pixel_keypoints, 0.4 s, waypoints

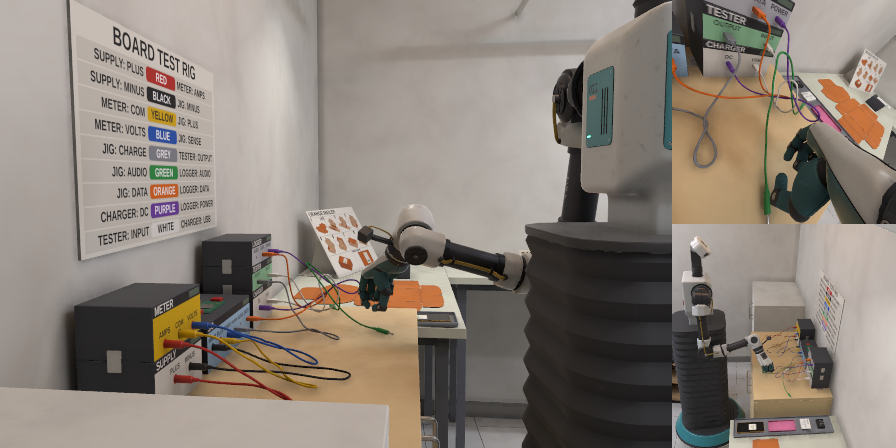R 77 189 1218, -11 99 2, -43 -7 90, 9, tips 18 30 106, 18 64 108, 6 43 74, -10 40 66, -22 39 60. Base. Camera 1198, -1 -100 -8

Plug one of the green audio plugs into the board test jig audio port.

R536547501538632497524628493t500500500i500500500m500500500r500500500l500500500 B500501500
